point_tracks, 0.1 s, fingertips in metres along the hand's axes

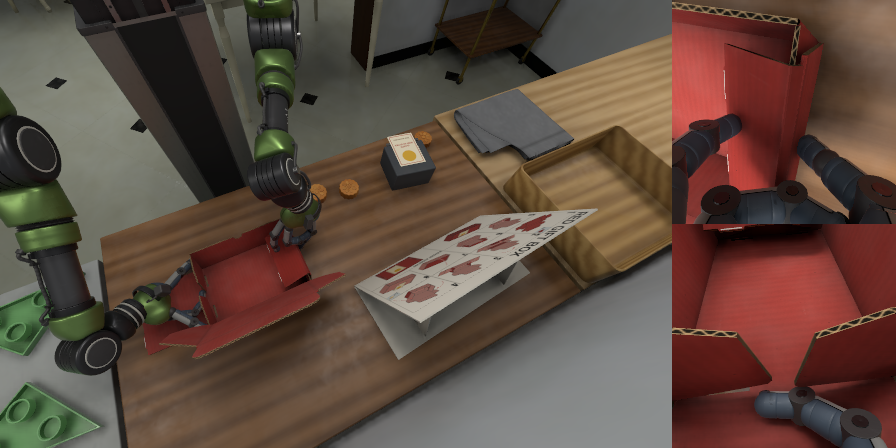R -302 169 716, 73 0 68, 40 81 -43, 126, tips 0 -104 126, 12 102 130, -12 -12 129. L -102 51 732, -23 68 70, 83 -23 50, 8, tips 0 17 150, 12 -38 152, -12 22 97. Base. Camera 736, 3 -47 -88
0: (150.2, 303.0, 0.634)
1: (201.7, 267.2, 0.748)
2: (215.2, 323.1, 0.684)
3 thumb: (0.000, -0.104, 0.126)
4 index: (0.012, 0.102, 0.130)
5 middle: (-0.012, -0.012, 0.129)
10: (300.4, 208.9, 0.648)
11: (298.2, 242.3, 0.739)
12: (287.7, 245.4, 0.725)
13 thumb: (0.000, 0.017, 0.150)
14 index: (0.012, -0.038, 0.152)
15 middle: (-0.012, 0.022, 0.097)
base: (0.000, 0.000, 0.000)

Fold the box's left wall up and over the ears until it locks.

0: (151.2, 302.9, 0.639)
1: (202.4, 267.4, 0.752)
2: (215.7, 322.9, 0.688)
3 thumb: (0.000, -0.104, 0.127)
4 index: (0.012, 0.104, 0.127)
5 middle: (-0.012, 0.000, 0.138)
10: (300.2, 209.2, 0.648)
11: (296.5, 243.0, 0.737)
12: (289.1, 245.2, 0.727)
13 thumb: (0.000, 0.015, 0.149)
14 index: (0.012, -0.019, 0.150)
15 middle: (-0.012, 0.022, 0.098)
